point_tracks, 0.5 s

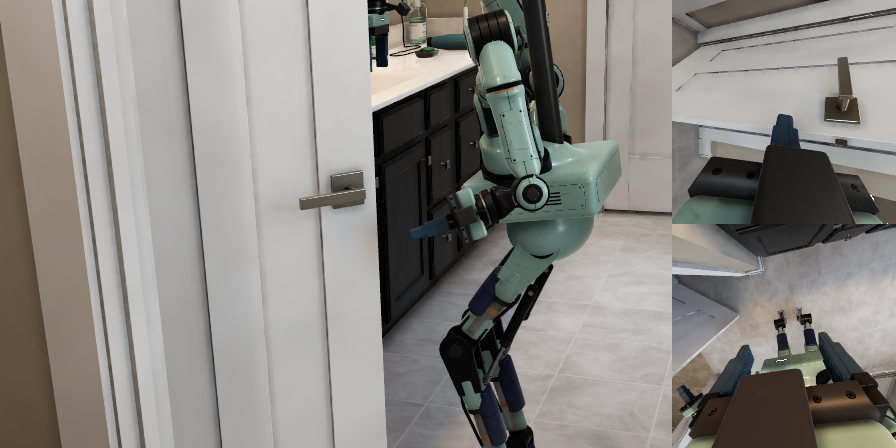R 93 -387 2367, 5 96 27, 40 -27 88, 94. L 151 18 1826, -94 34 8, -34 -94 2, 0. Camera 1360, -5 -96 -27
0: (371.2, 13.3, 2.334)
1: (364.5, 66.7, 2.317)
2: (381.7, 60.8, 2.417)
10: (476.3, 210.9, 1.816)
11: (413.8, 227.7, 1.827)
12: (417.4, 237.7, 1.826)

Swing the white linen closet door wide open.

0: (371.1, 13.4, 2.334)
1: (364.4, 66.7, 2.317)
2: (381.6, 60.8, 2.417)
10: (449.4, 243.5, 1.978)
11: (394.7, 253.8, 1.943)
12: (396.6, 263.4, 1.946)
